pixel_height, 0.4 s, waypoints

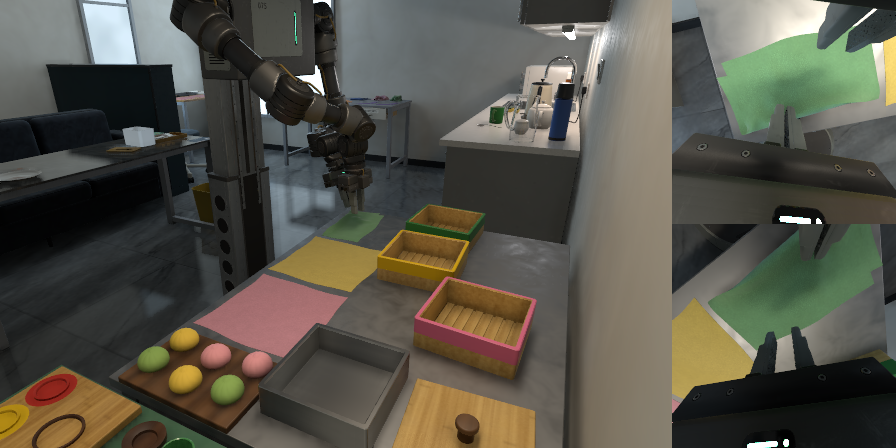R 65 471 1292, 8 100 0, 69 -6 72, 22. L 37 489 1391, 28 93 -22, -78 9 -62, 3. Base. Camera 548, 0 38 93, 100 1 0

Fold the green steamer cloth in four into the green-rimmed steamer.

R365209060499461509500 L341205061482447494504
